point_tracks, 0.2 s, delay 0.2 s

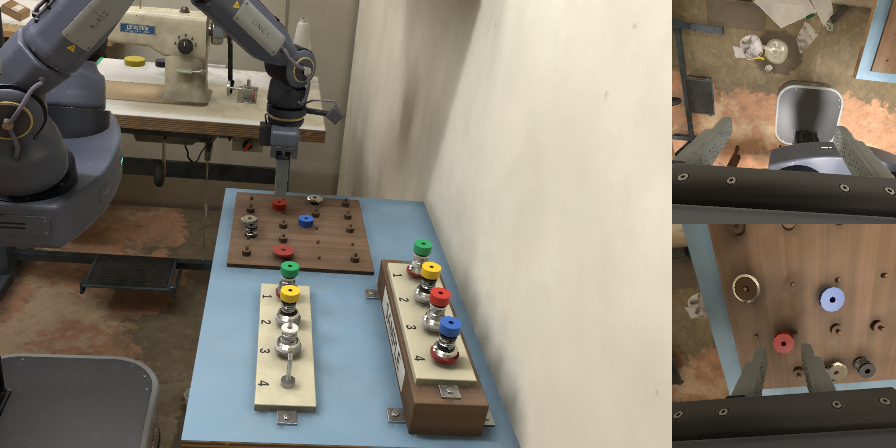R -101 -73 1300, -11 88 45, 6 46 -89, 36. L -235 -403 1441, -11 88 46, 9 47 -88, 110. Base. Camera 1451, 11 -88 -46
0: (284.6, 120.9, 1.246)
1: (279.8, 176.8, 1.325)
2: (279.6, 189.5, 1.275)
10: (221.7, -37.3, 1.386)
11: (217.7, 32.1, 1.384)
12: (221.4, 18.0, 1.498)
base: (0.000, 0.000, 0.000)

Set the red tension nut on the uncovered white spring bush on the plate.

0: (283.8, 128.6, 1.254)
1: (279.1, 183.7, 1.333)
2: (279.0, 196.6, 1.283)
10: (221.6, -37.3, 1.386)
11: (217.7, 32.1, 1.384)
12: (221.4, 18.0, 1.498)
